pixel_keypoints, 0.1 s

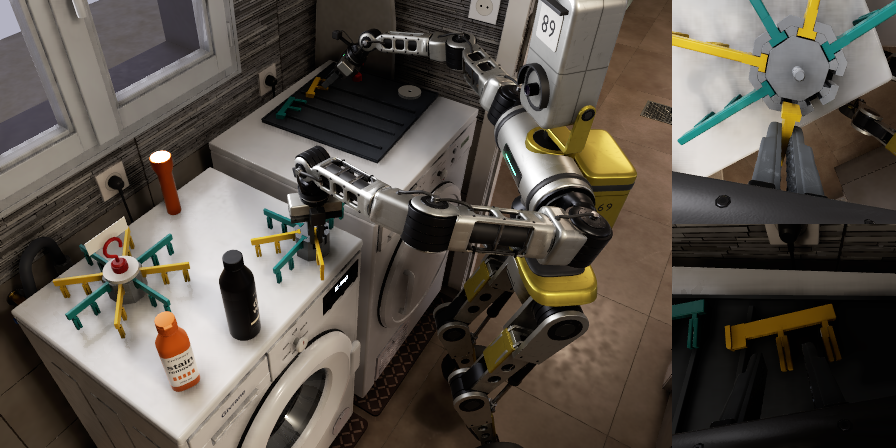R -27 -468 1837, -64 43 64, 26 -66 70, 34. L -46 30 1278, 0 73 69, 98 -13 15, 7. Base. Camera 1915, 0 -73 -69

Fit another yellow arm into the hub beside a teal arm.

R514252500489291502492281499 L478460501483518500474520501 B500500500
